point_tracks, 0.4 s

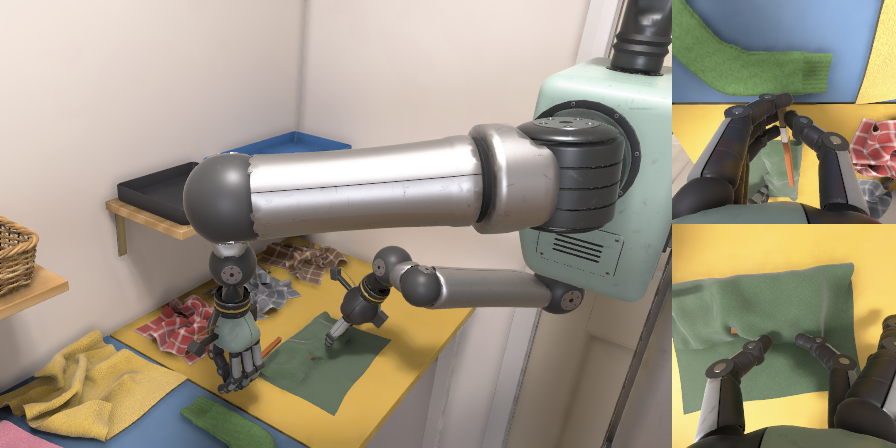R 2 237 1214, -45 68 58, 55 -31 78, 26, tips 0 -23 145, 23 102 129, 0 21 147, -23 102 129. L -185 275 1009, -8 91 42, -80 -31 52, 2, tips 0 8 144, 23 0 144, 0 -11 148, -23 -9 146. Base. Camera 1549, 8 -91 -41
0: (363.1, 300.6, 1.144)
1: (330.2, 339.3, 1.196)
2: (341.9, 329.4, 1.232)
3: (0.000, -0.023, 0.145)
4: (0.023, 0.102, 0.129)
5: (0.000, 0.021, 0.147)
6: (-0.023, 0.102, 0.129)
10: (231.2, 321.6, 0.959)
11: (226.4, 375.3, 1.014)
12: (235.1, 380.9, 1.003)
13: (0.000, 0.008, 0.144)
14: (0.023, 0.000, 0.144)
15: (0.000, -0.011, 0.148)
16: (-0.023, -0.009, 0.146)
base: (0.000, 0.000, 0.000)

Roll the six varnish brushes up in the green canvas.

0: (358.1, 309.1, 1.145)
1: (325.2, 347.2, 1.197)
2: (337.0, 337.2, 1.233)
6: (-0.023, 0.103, 0.130)
10: (223.9, 322.1, 0.944)
11: (219.7, 376.9, 0.999)
12: (227.7, 382.1, 0.989)
13: (0.000, -0.003, 0.139)
14: (0.023, 0.002, 0.143)
15: (0.000, 0.001, 0.143)
16: (-0.023, -0.003, 0.144)
